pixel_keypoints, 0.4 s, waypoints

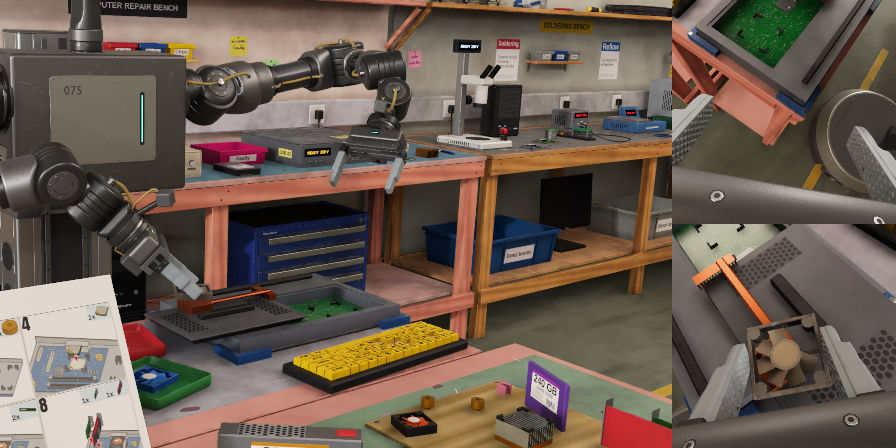R -236 99 1548, 69 65 32, 24 22 -95, 58. L 51 -82 1888, -32 84 -43, -90 -13 41, 110. Camera 1327, 5 -98 -22

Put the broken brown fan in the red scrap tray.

R230534472293600462285620463 L543365500495432500555443500
